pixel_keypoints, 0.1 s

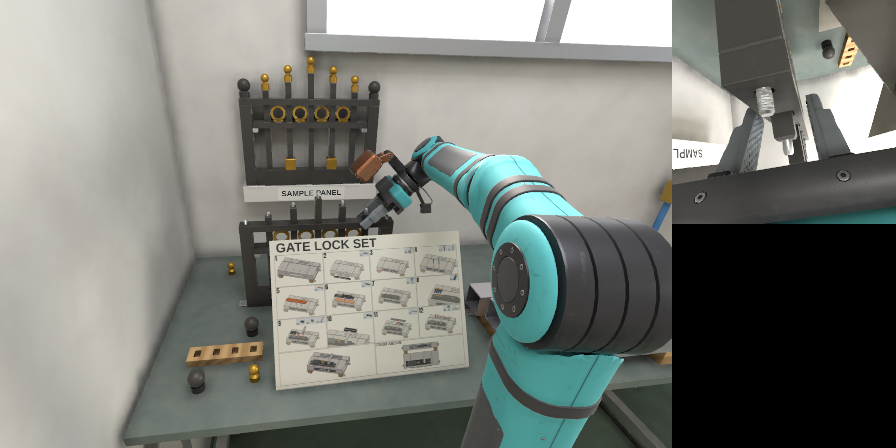R 70 -11 869, -73 65 21, 14 44 -89, 40. Base. Camera 615, 3 -90 -44

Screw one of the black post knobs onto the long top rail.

R565441498 B500500500
